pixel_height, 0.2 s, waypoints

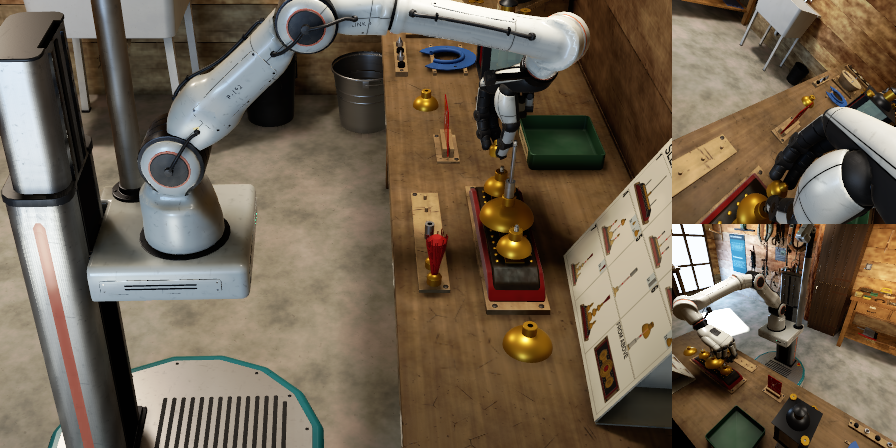R 298 877 1541, 0 100 -1, -31 1 95, 17, tips 21 48 176, 33 86 178, 9 87 177, -14 61 80, -31 59 72. Base. Camera 1040, -1 57 82, 100 1 0

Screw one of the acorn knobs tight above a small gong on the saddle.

R503144160500497500485t502516495i499493497m499493497r500500500l501500501 B500500500
